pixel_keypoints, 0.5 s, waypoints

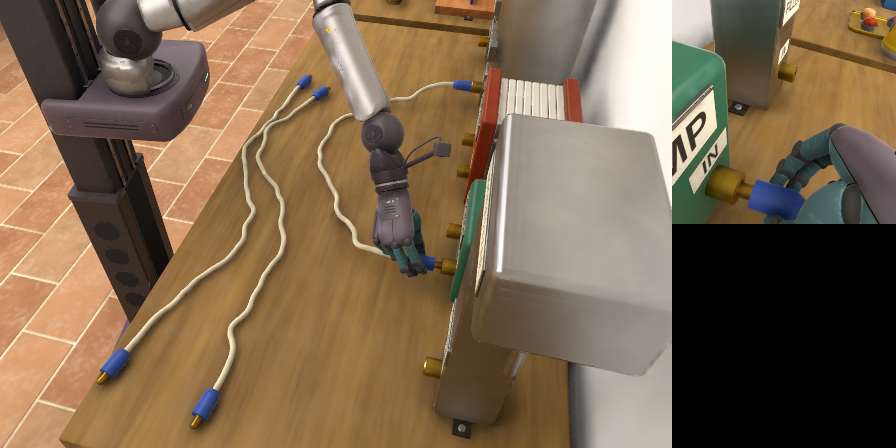R 152 66 976, 43 71 55, -27 69 -67, 18, tips 14 31 123, 23 65 125, 6 63 125, -10 43 56, -22 42 51. Base. Camera 803, 0 -70 -71

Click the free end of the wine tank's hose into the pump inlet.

R570478503595546494592559505t505525490i499486495m500490496r500500500l500500500 B500500500
